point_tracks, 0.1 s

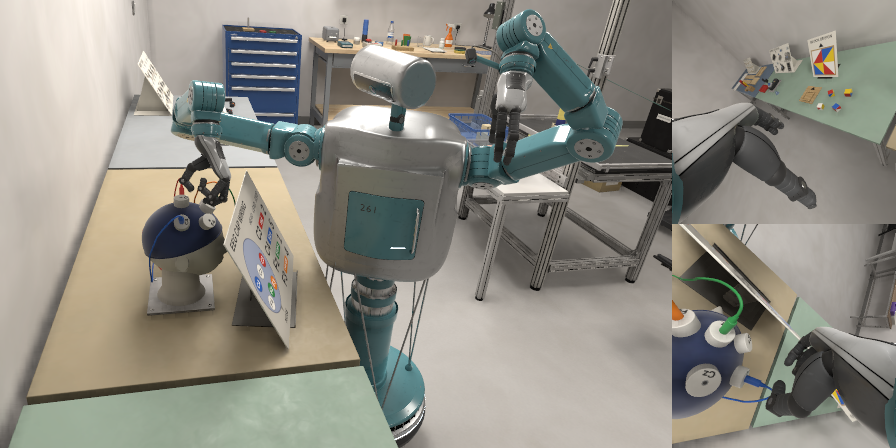R -311 -56 1142, -60 80 9, 80 60 -7, 16, tips 17 25 106, 17 69 108, 6 43 74. L 306 -147 980, -8 89 45, 14 -44 89, 96, tips 15 12 123, 21 -106 124, 4 -106 125. Base. Camera 793, 8 -89 -45
0: (225.4, 153.6, 1.132)
1: (187.7, 192.7, 1.144)
2: (200.4, 202.5, 1.141)
3: (0.017, 0.025, 0.106)
4: (0.017, 0.069, 0.108)
5: (0.006, 0.043, 0.074)
10: (511.2, 81.5, 0.926)
11: (492.2, 136.8, 1.032)
12: (500.5, 155.4, 0.929)
13: (0.015, 0.012, 0.123)
14: (0.021, -0.106, 0.124)
15: (0.004, -0.106, 0.125)
base: (0.000, 0.000, 0.000)

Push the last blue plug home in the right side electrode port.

0: (225.9, 152.7, 1.131)
1: (188.0, 191.7, 1.143)
2: (200.9, 201.6, 1.141)
3: (0.016, 0.025, 0.106)
4: (0.017, 0.069, 0.107)
5: (0.006, 0.044, 0.073)
